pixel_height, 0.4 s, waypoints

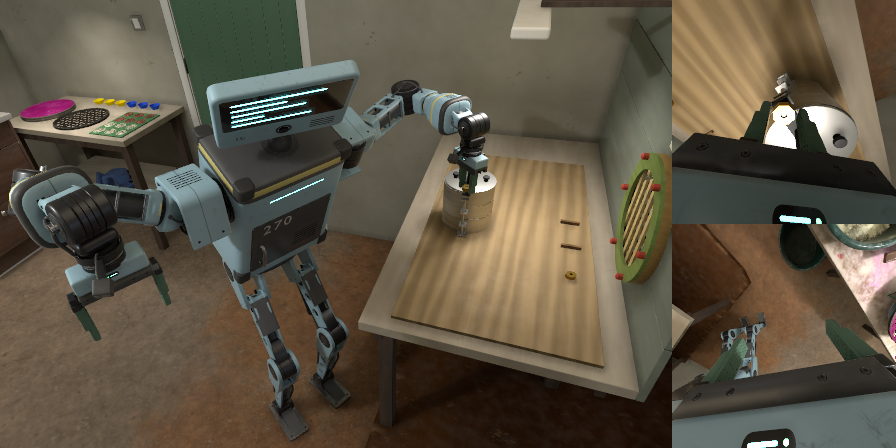R -391 545 528, 0 100 0, -79 0 -61, 110. L 369 763 1230, 1 100 0, -42 0 91, 37. Base. Camera 973, -4 58 81, 100 7 0

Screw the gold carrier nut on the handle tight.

R130313428 L466186210500398500500 B500500500
